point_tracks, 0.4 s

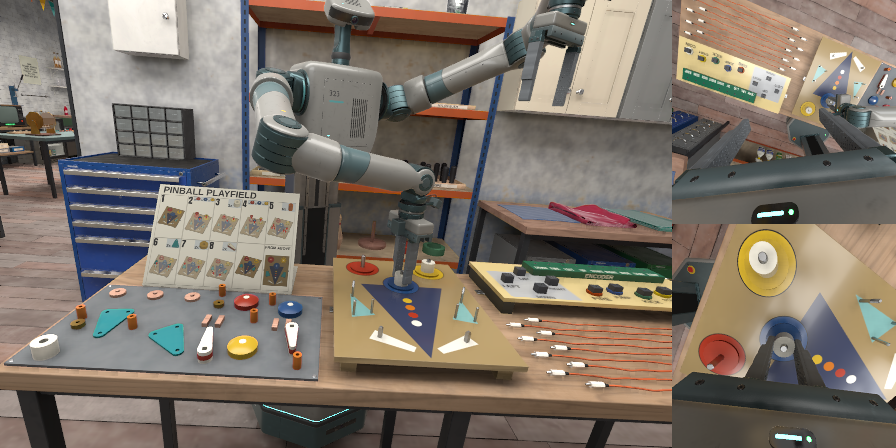R 176 138 889, -7 95 30, 40 30 -86, 35. L 488 -296 786, -7 95 30, -87 9 -48, 128. Base. Camera 452, 7 -95 -30
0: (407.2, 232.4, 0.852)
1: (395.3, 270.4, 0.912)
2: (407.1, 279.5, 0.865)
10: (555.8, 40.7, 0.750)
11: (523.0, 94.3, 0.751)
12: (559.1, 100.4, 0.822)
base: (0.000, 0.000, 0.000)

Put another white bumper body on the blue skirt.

0: (407.5, 232.5, 0.854)
1: (393.8, 269.5, 0.920)
2: (409.0, 280.9, 0.859)
10: (555.8, 40.7, 0.750)
11: (523.0, 94.3, 0.751)
12: (559.0, 100.3, 0.822)
